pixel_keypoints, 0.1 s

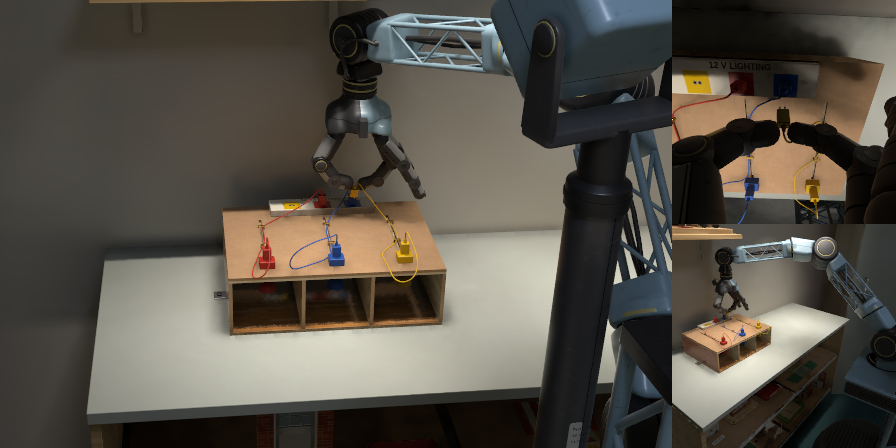R 35 -66 1919, -3 89 46, 99 -3 12, 7, tips 0 -16 158, 30 109 169, 0 14 161, -30 109 169. Base. Camera 985, 2 -89 -45

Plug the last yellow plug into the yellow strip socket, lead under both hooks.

R507341494499435494511435494t500502499i500500500m500497499r500500500 B500500500
